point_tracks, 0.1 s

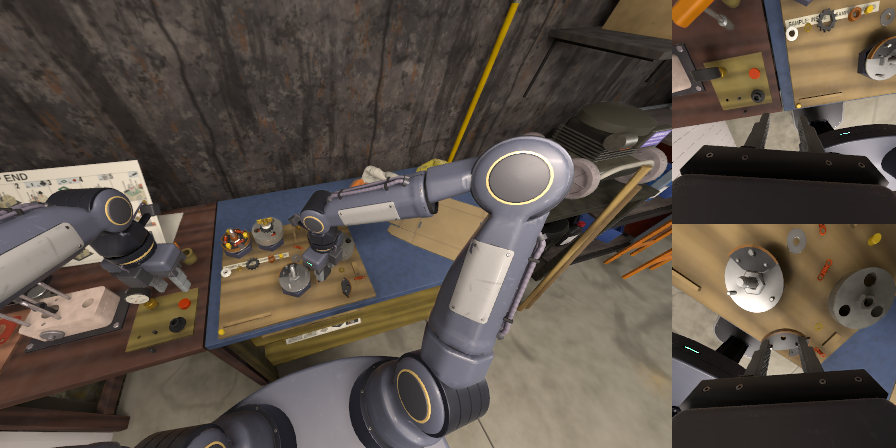R -30 126 635, 0 67 74, 53 -63 57, 39. L -352 133 502, 0 67 74, 100 -2 1, 40. Base. Camera 666, 0 -67 -74
0: (322.3, 242.1, 0.546)
1: (318.0, 277.3, 0.618)
2: (330.0, 261.2, 0.652)
10: (136.7, 252.3, 0.413)
11: (186.1, 284.2, 0.502)
12: (158.0, 284.6, 0.502)
base: (0.000, 0.000, 0.000)

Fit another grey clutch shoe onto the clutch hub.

0: (318.3, 239.4, 0.537)
1: (316.3, 275.6, 0.609)
2: (325.1, 259.2, 0.643)
10: (136.8, 252.2, 0.413)
11: (186.2, 284.1, 0.502)
12: (158.0, 284.6, 0.502)
